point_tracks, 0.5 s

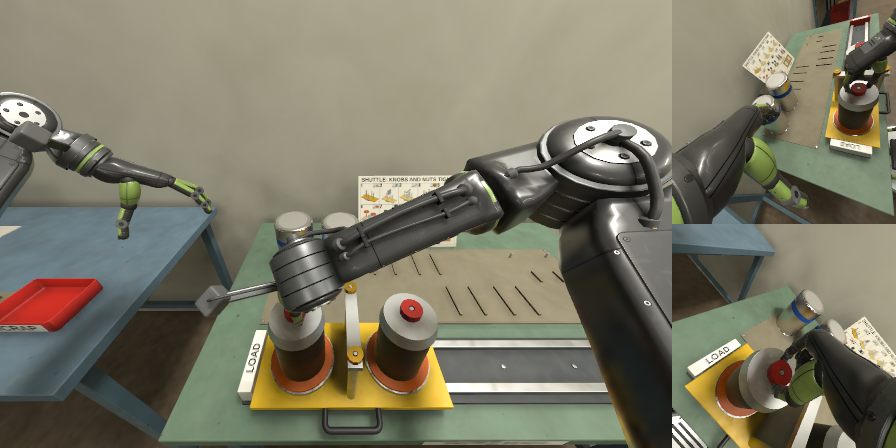R -80 160 428, -1 82 57, -32 -54 78, 23, tips 12 20 124, 17 71 125, 6 45 63, -10 43 56, -22 42 50. L -330 -2 446, 15 91 39, -77 36 -53, 96, tips 15 24 116, 21 -118 116, 4 -119 118, -13 -119 114, -28 -116 94. Base. Head 0 34. Camera 621, 0 -82 -57
0: (285.5, 261.2, 0.359)
1: (295.0, 316.4, 0.411)
2: (291.0, 297.7, 0.444)
3: (0.012, 0.020, 0.124)
4: (0.017, 0.071, 0.125)
5: (0.006, 0.045, 0.063)
6: (-0.010, 0.043, 0.056)
7: (-0.022, 0.042, 0.050)
10: (139.5, 160.7, 0.399)
11: (132.7, 233.0, 0.415)
12: (200.8, 212.3, 0.477)
13: (0.015, 0.024, 0.116)
14: (0.021, -0.118, 0.116)
15: (0.004, -0.119, 0.118)
16: (-0.013, -0.119, 0.114)
17: (-0.028, -0.116, 0.094)
base: (0.000, 0.000, 0.000)
head: (0.001, 0.600)

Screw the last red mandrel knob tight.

0: (286.0, 261.2, 0.359)
1: (296.0, 319.7, 0.406)
2: (291.1, 295.0, 0.450)
3: (0.015, 0.013, 0.124)
4: (0.016, 0.081, 0.125)
5: (0.006, 0.045, 0.068)
6: (-0.010, 0.041, 0.061)
7: (-0.021, 0.040, 0.055)
10: (139.8, 160.6, 0.399)
11: (132.9, 232.9, 0.415)
12: (201.0, 212.3, 0.477)
13: (0.014, 0.024, 0.116)
15: (0.004, -0.120, 0.117)
head: (0.003, 0.600)
